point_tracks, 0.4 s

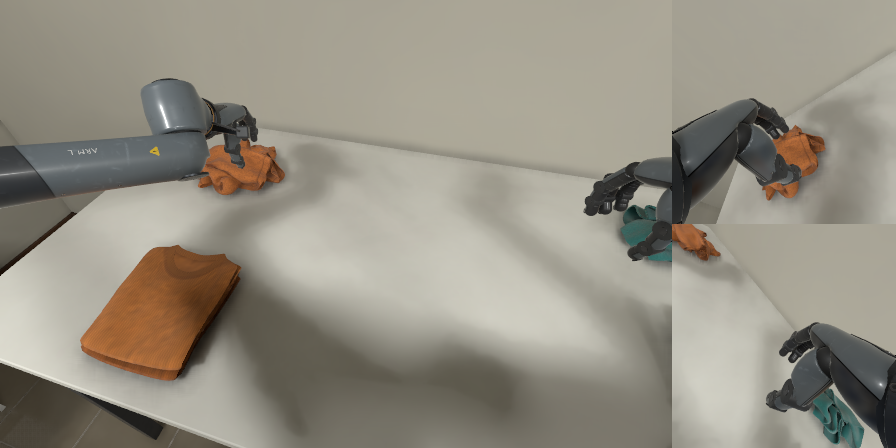R 376 4 436, -1 65 76, -11 -76 64, 59, tips 16 9 124, 27 85 125, 6 85 125, -16 85 121. L -190 -156 679, 5 48 87, -11 87 -48, 55, tips 17 -12 124, 27 -83 125, 6 -84 125, -16 -84 121. Base. Head 5 45. Camera 1314, 0 -71 -71
0: (694.2, 152.6, 0.345)
1: (638.9, 250.1, 0.410)
2: (599.0, 204.3, 0.462)
3: (0.016, 0.009, 0.124)
4: (0.027, 0.085, 0.125)
5: (0.006, 0.085, 0.125)
6: (-0.016, 0.085, 0.121)
10: (223.1, 100.5, 0.574)
11: (238.7, 161.7, 0.661)
12: (247.7, 134.1, 0.697)
13: (0.017, -0.012, 0.124)
14: (0.027, -0.083, 0.125)
15: (0.006, -0.084, 0.125)
16: (-0.016, -0.084, 0.121)
base: (0.000, 0.000, 0.000)
head: (0.088, 0.786)

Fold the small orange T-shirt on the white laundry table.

0: (694.2, 152.6, 0.345)
1: (638.9, 250.1, 0.411)
2: (599.1, 204.4, 0.462)
10: (227.2, 122.0, 0.617)
11: (243.3, 172.3, 0.711)
12: (250.9, 149.6, 0.737)
13: (0.017, -0.018, 0.123)
14: (0.026, -0.078, 0.124)
15: (0.006, -0.079, 0.124)
16: (-0.016, -0.080, 0.121)
head: (0.087, 0.786)
